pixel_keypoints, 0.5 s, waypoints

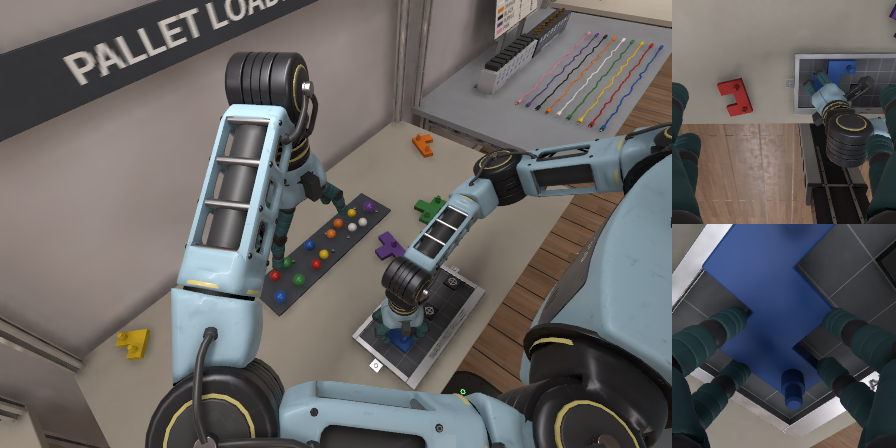R 144 240 776, 9 64 77, 100 -9 -4, 44, tips 20 -29 130, 19 31 131, -19 30 131, -19 -31 131. L -49 5 512, 8 65 76, 69 -59 42, 112, tips 19 66 131, 19 -66 131, -19 -66 131, -19 66 131. Base. Camera 1651, -8 -64 -76

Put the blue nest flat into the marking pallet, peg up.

R565623509551660507573656508t497525492i504460482m504461483r504539483 L452411500497467500433544500
